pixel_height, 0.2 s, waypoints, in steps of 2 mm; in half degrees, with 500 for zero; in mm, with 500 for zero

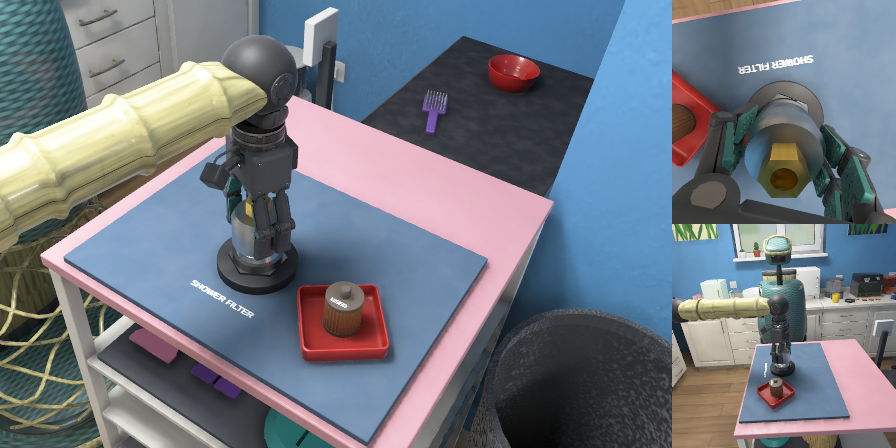R -58 585 645, 0 100 0, -54 -1 84, 69. Camera 1531, 5 66 75, 100 -8 0

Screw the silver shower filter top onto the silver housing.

R257227471500500500491
